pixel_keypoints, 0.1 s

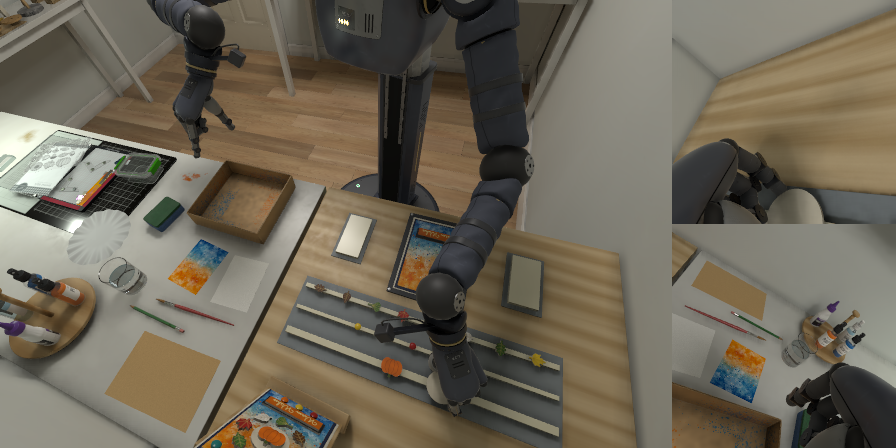R -286 -197 726, 11 55 83, -60 70 -38, 65, tips 15 -8 124, 15 99 126, 6 44 74, -10 40 66, -21 39 59. L 203 309 596, 12 56 82, -29 -77 57, 35, tips 15 -12 125, 15 -82 125, 6 -43 72, -10 -40 64, -21 -39 57. Base. Camera 705, -11 -55 -83

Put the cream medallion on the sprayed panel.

R351304500391356502362390498t500501500i500504499m500500500r500500499l500500500 L618719479601720476611754490t501495499i501506499m500500497r500500497l500500499
